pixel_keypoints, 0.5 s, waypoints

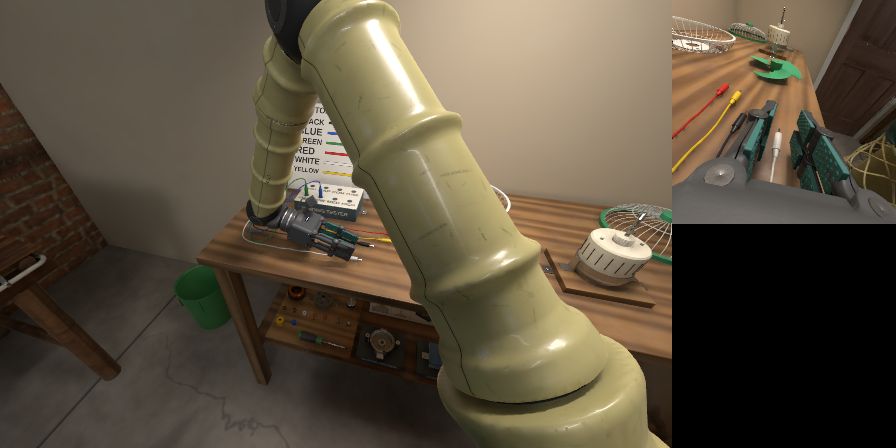R 29 54 692, 92 40 -1, -26 58 -77, 30. Head -21 37. Camera 510, 0 -80 -61

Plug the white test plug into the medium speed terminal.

R467509510512529505509543517 E501500
